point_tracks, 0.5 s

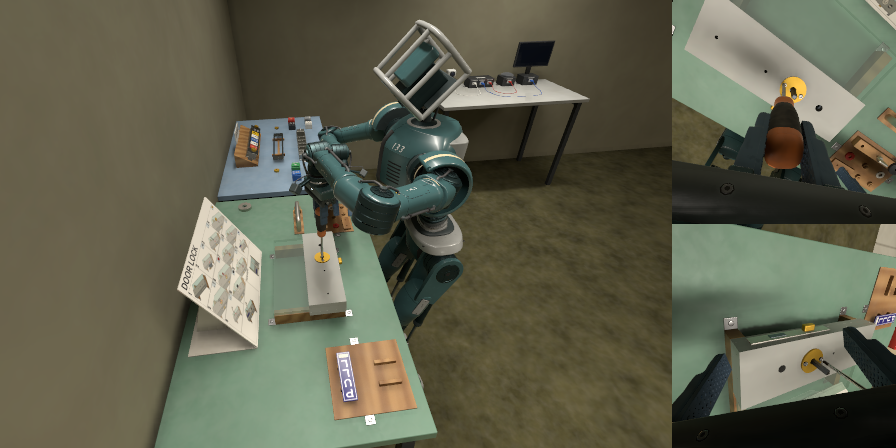R 26 -40 1261, 8 99 8, 41 4 -91, 110. L -46 -20 1077, 1 81 59, -50 -51 70, 28. Base. Camera 887, -1 -81 -59
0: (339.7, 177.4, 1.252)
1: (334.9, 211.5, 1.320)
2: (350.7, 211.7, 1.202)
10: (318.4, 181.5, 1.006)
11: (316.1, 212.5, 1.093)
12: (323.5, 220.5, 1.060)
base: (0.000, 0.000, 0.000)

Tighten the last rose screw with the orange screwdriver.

0: (339.7, 177.4, 1.252)
1: (334.9, 211.5, 1.321)
2: (350.6, 211.8, 1.202)
10: (318.6, 181.1, 1.007)
11: (316.7, 216.2, 1.077)
12: (323.3, 216.0, 1.078)
